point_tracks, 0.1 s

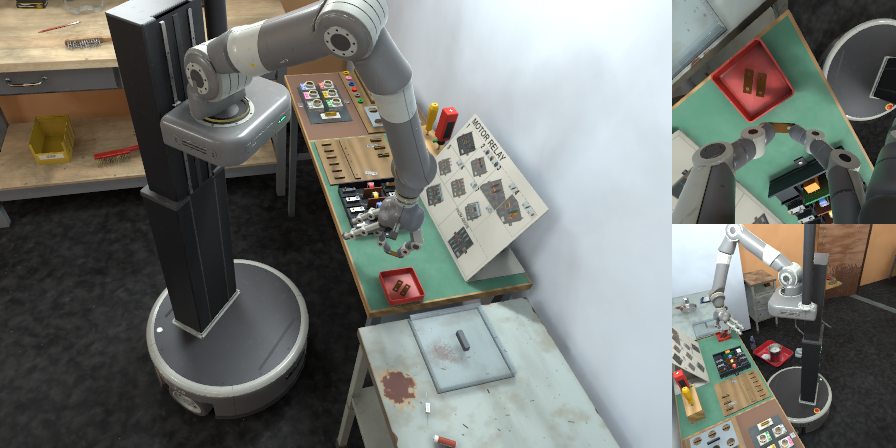R 155 63 1329, -8 69 72, -92 -33 21, 17, tips 0 -24 177, 30 126 155, 0 17 180, -30 126 155. Base. Camera 1081, 9 -69 -72
0: (400.6, 214.9, 1.243)
1: (399.3, 248.6, 1.325)
2: (386.2, 244.0, 1.333)
3: (0.000, -0.024, 0.177)
4: (0.030, 0.126, 0.155)
5: (0.000, 0.017, 0.180)
6: (-0.030, 0.126, 0.155)
base: (0.000, 0.000, 0.000)

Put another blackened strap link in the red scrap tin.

0: (410.1, 231.0, 1.215)
1: (405.4, 263.8, 1.298)
2: (397.5, 260.2, 1.305)
3: (0.000, -0.013, 0.174)
4: (0.030, 0.126, 0.156)
5: (0.000, 0.001, 0.174)
